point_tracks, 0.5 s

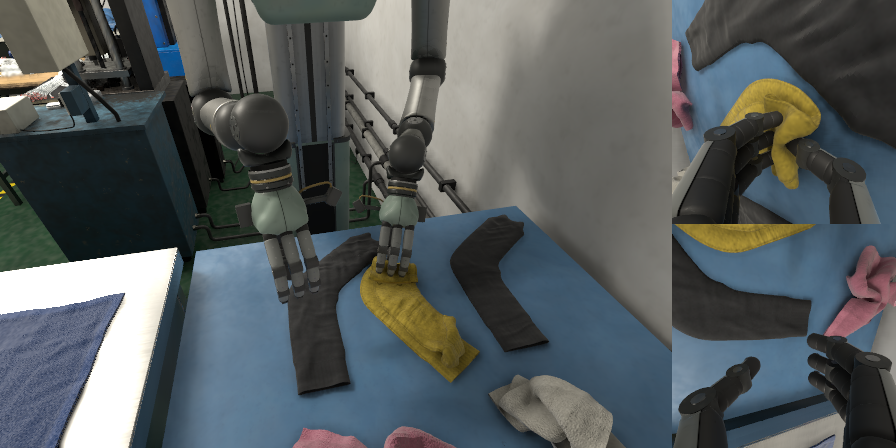R -66 85 534, 15 94 30, 32 24 -91, 50, tips 0 -35 145, 23 32 146, 0 33 147, -23 33 146. L 114 89 711, -14 99 5, 12 -3 99, 7, tips 0 10 142, 23 -10 145, 0 -15 146, -23 -11 145. Base. Camera 1378, -2 -78 -62
0: (276.2, 203.8, 0.497)
1: (287.7, 269.7, 0.565)
2: (297.2, 287.2, 0.502)
3: (0.000, -0.035, 0.145)
4: (0.023, 0.032, 0.146)
5: (0.000, 0.033, 0.147)
6: (-0.023, 0.033, 0.146)
10: (398.4, 208.3, 0.705)
11: (389.8, 264.9, 0.724)
12: (390.3, 267.0, 0.697)
13: (0.000, 0.010, 0.142)
14: (0.023, -0.010, 0.145)
15: (0.000, -0.015, 0.146)
16: (-0.023, -0.011, 0.145)
base: (0.000, 0.000, 0.000)

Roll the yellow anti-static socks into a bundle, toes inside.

0: (276.2, 203.9, 0.497)
1: (287.7, 269.7, 0.566)
2: (297.2, 287.3, 0.502)
4: (0.023, 0.033, 0.146)
5: (0.000, 0.033, 0.146)
10: (406.6, 204.1, 0.715)
11: (393.0, 259.1, 0.734)
12: (392.1, 260.3, 0.714)
13: (0.000, 0.002, 0.140)
14: (0.023, -0.006, 0.144)
15: (0.000, -0.006, 0.144)
16: (-0.023, -0.005, 0.144)
